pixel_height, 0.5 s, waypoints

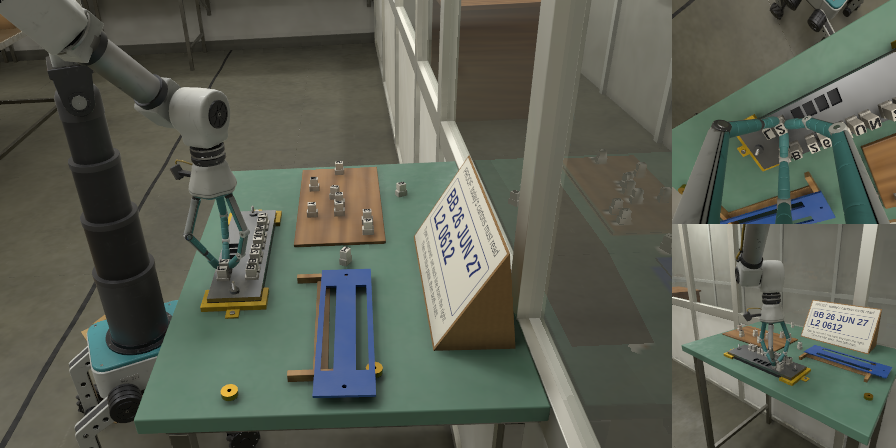R -244 638 976, 0 100 -6, 85 3 52, 11, tips 0 -15 199, 6 4 197, -13 7 199. Base. Camera 680, -3 50 86, 100 5 0

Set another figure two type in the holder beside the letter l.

R224261040500500500489t499508497i499499499m509491496 B500500500
